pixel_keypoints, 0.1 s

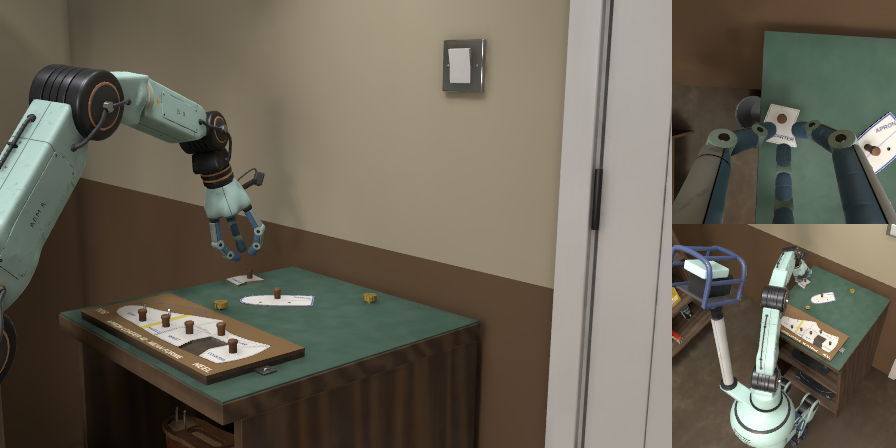R -184 51 1583, 25 88 42, 28 35 -90, 21, tips 0 -19 146, 16 10 146, -16 9 146. Base. Camera 414, 0 -98 -19

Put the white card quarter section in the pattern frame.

R390464504406536506410550503t500501500i500499500m500501500 B500500500
